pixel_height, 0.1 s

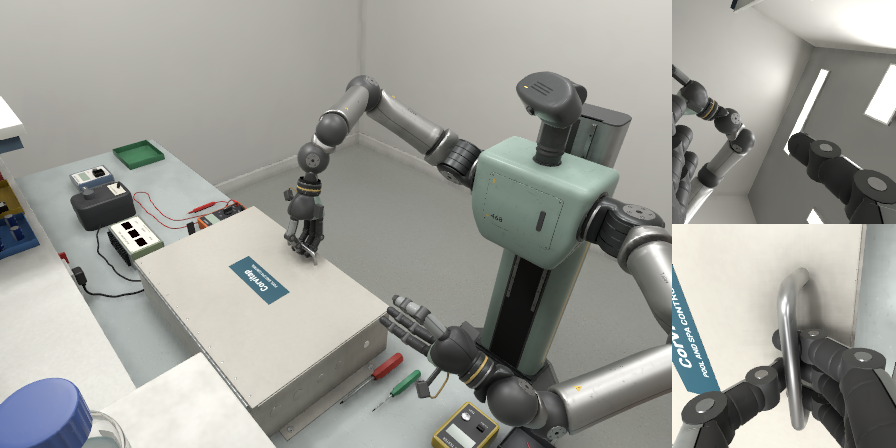R -96 707 907, -17 94 -29, 73 32 60, 0, tips 0 0 141, 23 2 144, 0 10 148, -23 8 145. L 109 570 569, -74 -38 55, 3 -84 -54, 68, tips 0 12 144, 23 -75 146, 0 -74 147, -23 -73 147. Camera 874, 0 57 82, 100 1 0

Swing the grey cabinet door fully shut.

R300251154500501501500t500522485i500491495m500481491r500489495 L400303305500500500499t500500500i500500500m500500501r500500500
